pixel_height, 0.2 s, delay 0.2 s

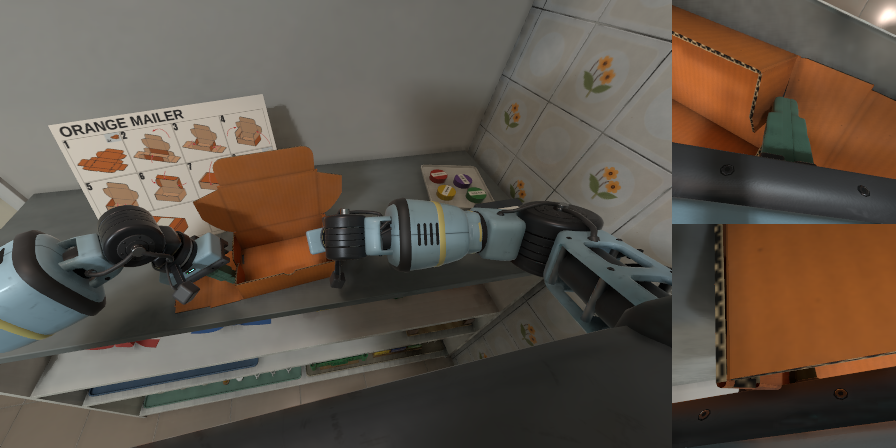R -20 483 390, -17 77 62, -96 1 -28, 9. L -218 473 273, 37 91 20, -87 42 -27, 0. Base. Head -12 48. Camera 507, 0 75 67, 100 0 0

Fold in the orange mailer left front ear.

R327236018503499501491 L250274033488504505501 B500500500
